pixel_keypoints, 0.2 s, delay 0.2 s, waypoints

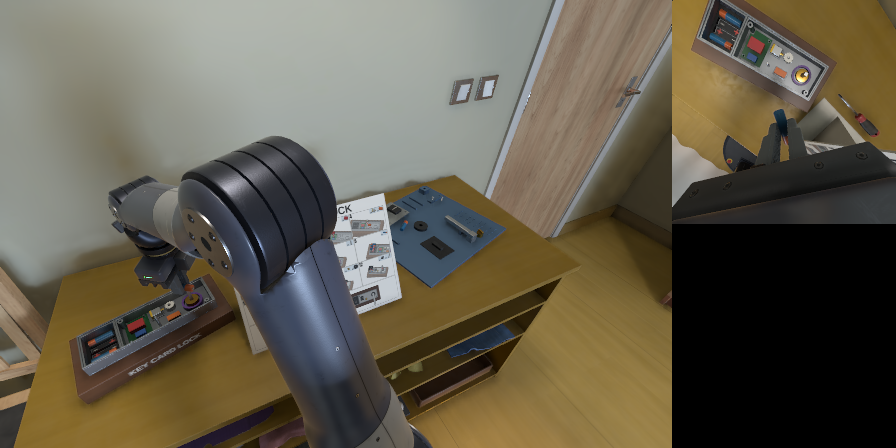R -318 123 648, -9 69 72, 10 -71 69, 13. Base. Camera 734, 0 -77 -64

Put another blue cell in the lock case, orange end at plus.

R284566524305623529308606520 B500500500
